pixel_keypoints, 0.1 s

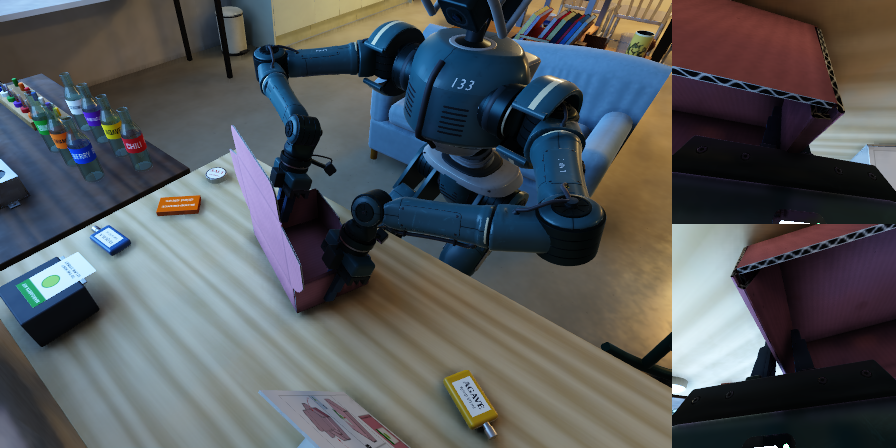R -128 -24 940, -28 83 47, 47 55 -69, 21. L -16 138 802, -39 79 47, 47 61 -64, 9. Base. Camera 671, 2 -73 -68

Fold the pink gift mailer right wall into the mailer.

R459418500440479492444487509 L515538512493610515489599508 B500500500
